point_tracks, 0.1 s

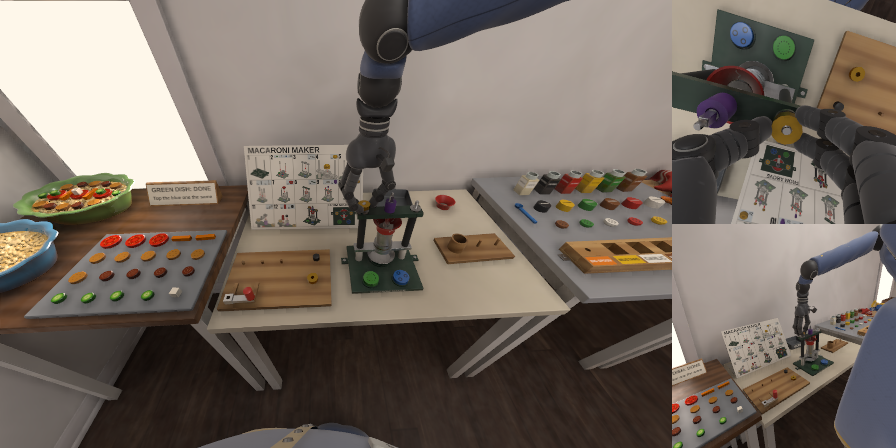R 76 -57 580, -1 74 67, -97 17 -20, 20, tips 0 -22 176, 15 20 178, -15 21 178. Head 8 42. Camera 587, 0 -74 -67
0: (369.4, 157.4, 0.499)
1: (371.6, 199.8, 0.583)
2: (357.0, 202.1, 0.576)
3: (0.000, -0.022, 0.176)
4: (0.015, 0.020, 0.178)
5: (-0.015, 0.021, 0.178)
head: (0.139, 0.730)

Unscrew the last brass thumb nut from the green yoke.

0: (368.8, 157.0, 0.499)
1: (367.6, 198.6, 0.586)
2: (360.6, 202.3, 0.574)
3: (0.000, -0.011, 0.172)
4: (0.015, 0.013, 0.176)
5: (-0.015, 0.012, 0.175)
